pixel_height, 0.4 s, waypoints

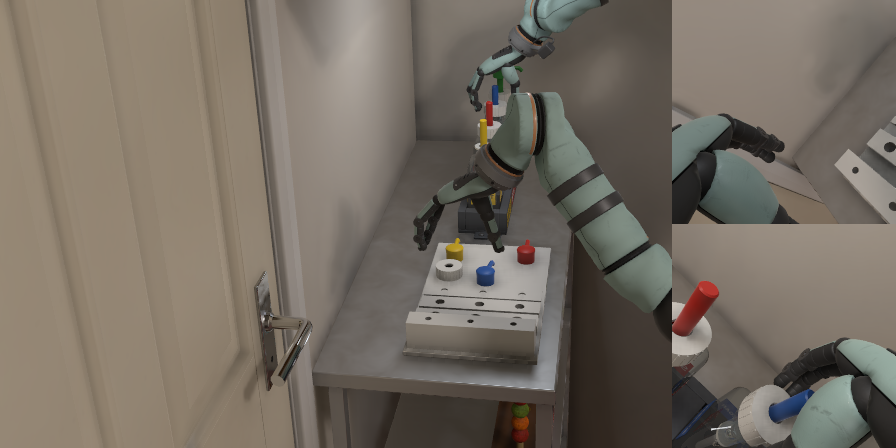R 249 672 1838, 0 100 0, -97 0 24, 50, tips 12 8 104, 20 71 105, 5 70 106. L 120 638 1225, 0 100 -1, 95 0 -31, 81, tips 13 10 103, 18 -89 104, 3 -89 105. Base. Camera 828, -3 44 90, 100 7 0

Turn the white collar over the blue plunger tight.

R494104157500500500486t501506500i500494500m500494499 L460242190501500500500 B500500500
